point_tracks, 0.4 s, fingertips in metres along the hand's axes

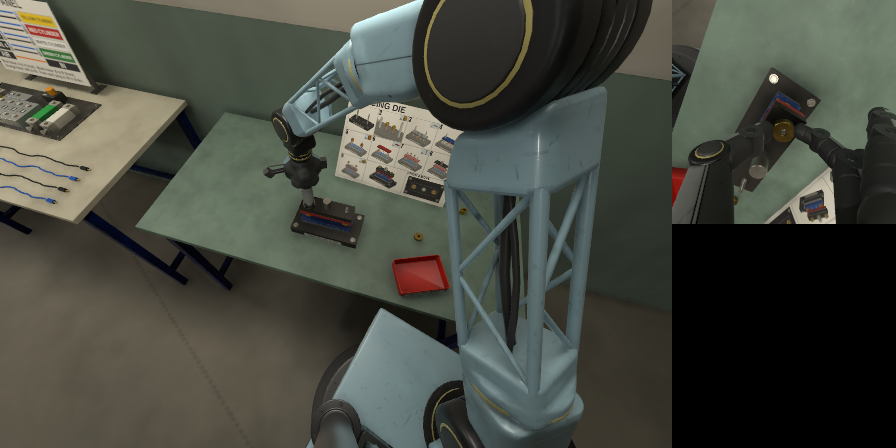R -89 -84 836, 0 51 86, -22 -84 50, 23, tips 0 -25 176, 30 108 170, 0 22 178, -30 106 171. Camera 821, 0 -51 -86
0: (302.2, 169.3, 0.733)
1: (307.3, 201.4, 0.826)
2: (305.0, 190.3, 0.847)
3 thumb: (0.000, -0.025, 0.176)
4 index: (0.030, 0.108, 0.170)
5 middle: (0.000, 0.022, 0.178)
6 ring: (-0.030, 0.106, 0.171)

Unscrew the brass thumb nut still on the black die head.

0: (302.4, 169.3, 0.733)
1: (311.2, 200.2, 0.827)
2: (301.6, 191.3, 0.845)
3 thumb: (0.000, -0.026, 0.176)
4 index: (0.030, 0.104, 0.172)
5 middle: (0.000, 0.023, 0.178)
6 ring: (-0.030, 0.109, 0.170)
